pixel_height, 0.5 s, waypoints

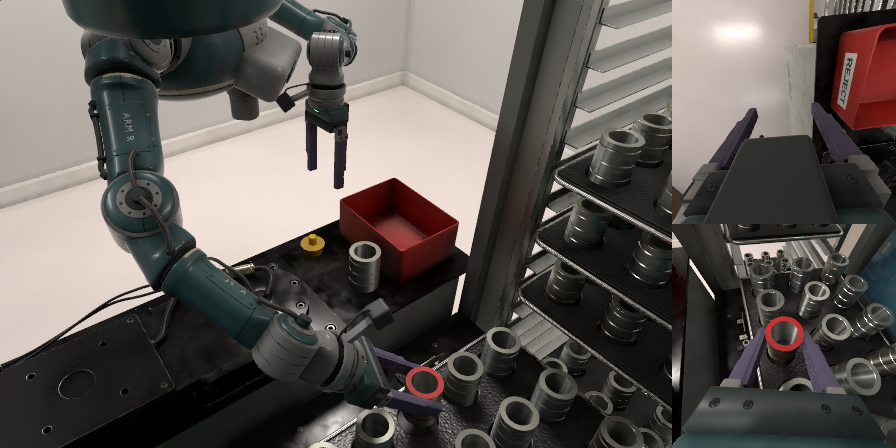R 118 606 418, 75 63 20, 26 0 -96, 49. L -19 549 858, -2 99 -11, 57 -7 -82, 80. Camera 701, 0 62 79, 100 0 0

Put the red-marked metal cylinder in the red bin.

R425308200500489500490 L324172153
